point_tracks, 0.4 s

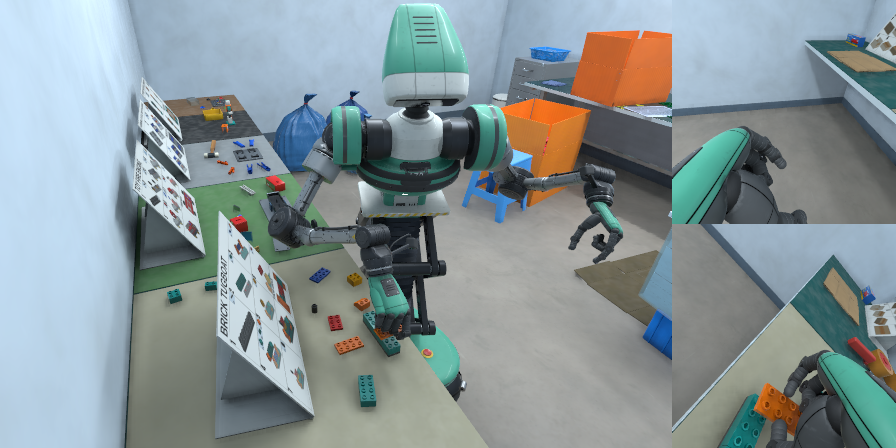R 122 244 931, -10 87 48, 44 47 -76, 16, tips 17 25 107, 18 66 109, 7 45 63, -10 42 56, -22 42 51. L 639 72 1049, -55 82 16, -47 -46 76, 33, tips 15 -14 124, 15 -79 125, 7 -44 74, -10 -41 66, -21 -39 59. Base. Camera 754, 0 -86 -51
0: (397.8, 288.3, 0.873)
1: (384.3, 325.0, 0.944)
2: (392.9, 335.7, 0.917)
3: (0.017, 0.025, 0.107)
4: (0.018, 0.066, 0.109)
5: (0.007, 0.045, 0.063)
6: (-0.010, 0.042, 0.056)
7: (-0.022, 0.042, 0.051)
10: (615.3, 212.4, 1.030)
11: (575.2, 245.9, 1.069)
12: (594.3, 256.4, 1.029)
13: (0.015, -0.014, 0.124)
14: (0.015, -0.079, 0.125)
15: (0.007, -0.044, 0.074)
16: (-0.010, -0.041, 0.066)
17: (-0.021, -0.039, 0.059)
base: (0.000, 0.000, 0.000)

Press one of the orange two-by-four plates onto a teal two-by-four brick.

0: (399.8, 295.8, 0.883)
1: (388.3, 333.9, 0.948)
2: (393.3, 340.1, 0.932)
3: (0.017, 0.032, 0.104)
4: (0.019, 0.057, 0.104)
6: (-0.011, 0.042, 0.057)
10: (615.3, 212.3, 1.030)
11: (575.1, 245.9, 1.069)
12: (594.2, 256.4, 1.029)
17: (-0.022, -0.039, 0.060)
